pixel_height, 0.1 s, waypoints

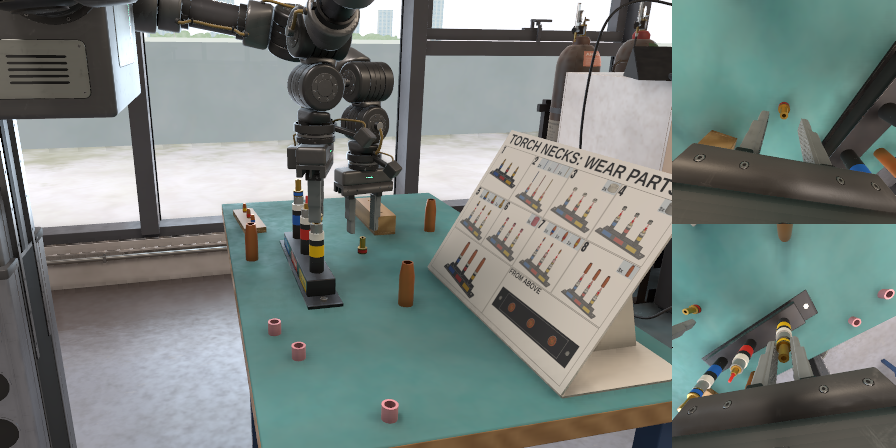R -31 272 893, 0 100 0, -11 0 -99, 19. L 58 355 1077, 0 100 0, -91 0 -41, 42. Base. Camera 414, 0 31 95, 100 -1 0

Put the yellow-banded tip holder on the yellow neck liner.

R316213139500605500494 L362225059500500500500 B500500500
